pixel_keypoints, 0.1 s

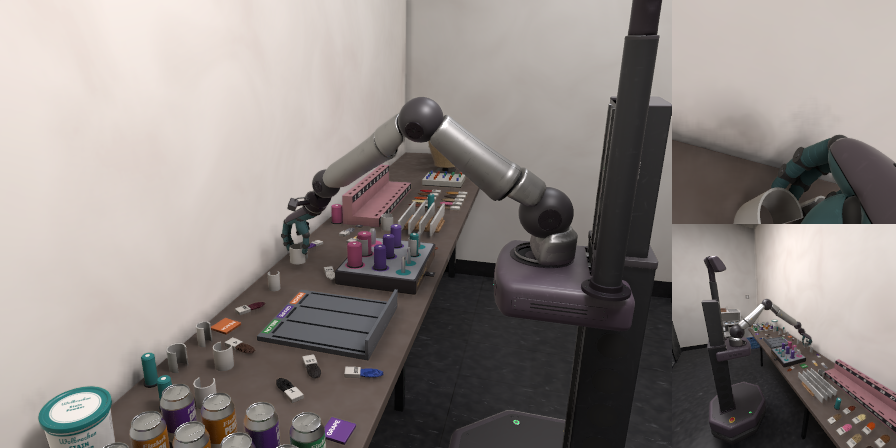R -112 68 1584, 3 94 33, -74 -20 64, 40, tips 15 18 124, 24 73 125, 6 72 126, -9 40 59, -21 39 54. Base. Camera 642, -3 -94 -33

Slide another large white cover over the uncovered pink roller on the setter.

R464451482471514483462508481t502522496i499489498m500488497r500501498l500501499
